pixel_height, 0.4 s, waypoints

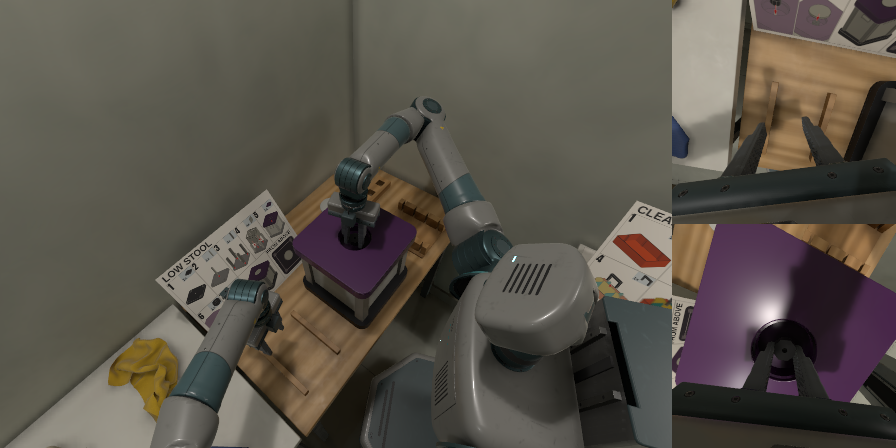R 14 775 545, 0 100 0, 92 0 -39, 32. L -217 877 297, 0 100 0, 34 0 94, 60. Base. Camera 1018, -4 79 62, 100 5 0

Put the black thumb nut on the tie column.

R351239241500620500490 L272337141 B500500500
